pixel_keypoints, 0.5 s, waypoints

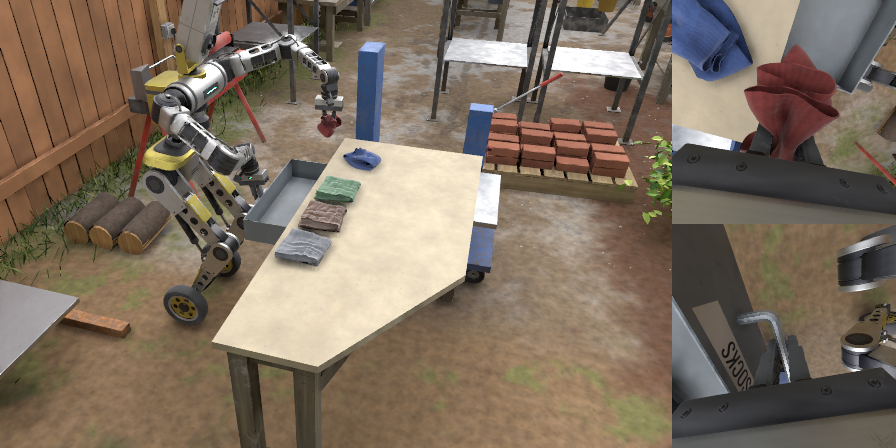R -308 -102 2172, 18 85 50, -94 1 34, 12. L -28 -412 2252, -1 83 56, -99 -10 13, 24. Base. Camera 1803, 1 -83 -56

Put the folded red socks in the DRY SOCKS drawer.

R409420503417460505412459503 L492310500488351500496352500 B500500500
